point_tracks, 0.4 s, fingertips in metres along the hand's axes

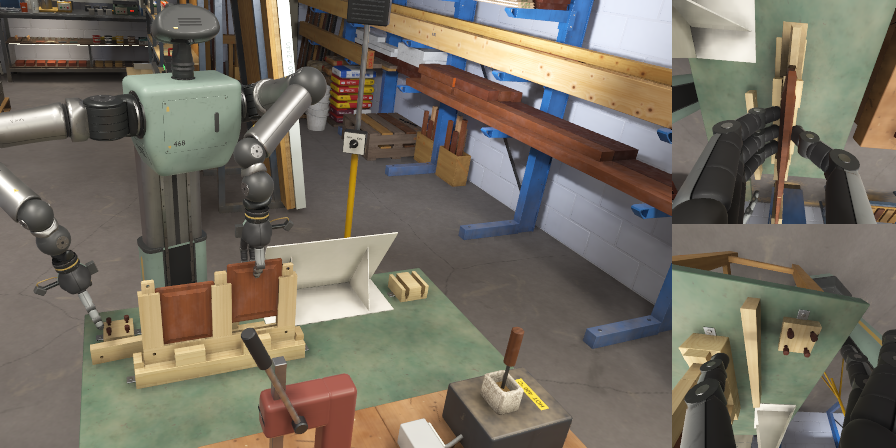R -654 227 1471, 15 81 57, -57 -40 72, 126, tips 0 -75 145, 23 103 129, 0 74 146, -23 103 129. L -207 115 1417, -9 88 47, 35 47 -81, 8, tips 0 15 144, 23 -11 147, 0 -11 146, -23 -11 147. Base. Camera 1033, 7 -89 -44
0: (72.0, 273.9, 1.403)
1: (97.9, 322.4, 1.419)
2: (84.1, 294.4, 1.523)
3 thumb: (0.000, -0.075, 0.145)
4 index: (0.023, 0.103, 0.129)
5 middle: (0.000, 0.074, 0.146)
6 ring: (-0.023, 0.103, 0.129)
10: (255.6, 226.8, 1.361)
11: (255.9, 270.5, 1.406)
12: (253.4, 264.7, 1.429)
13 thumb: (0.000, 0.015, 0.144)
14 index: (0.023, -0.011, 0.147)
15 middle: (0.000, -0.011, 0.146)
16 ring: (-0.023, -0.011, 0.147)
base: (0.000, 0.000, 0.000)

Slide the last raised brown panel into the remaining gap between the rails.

0: (72.0, 274.0, 1.403)
1: (97.8, 322.5, 1.419)
2: (84.0, 294.5, 1.523)
5 middle: (0.000, 0.074, 0.147)
6 ring: (-0.023, 0.102, 0.129)
10: (255.6, 240.0, 1.378)
11: (255.5, 282.0, 1.425)
12: (253.7, 277.8, 1.442)
13 thumb: (0.000, -0.007, 0.133)
14 index: (0.023, 0.002, 0.142)
15 middle: (0.000, 0.001, 0.142)
16 ring: (-0.023, 0.001, 0.142)
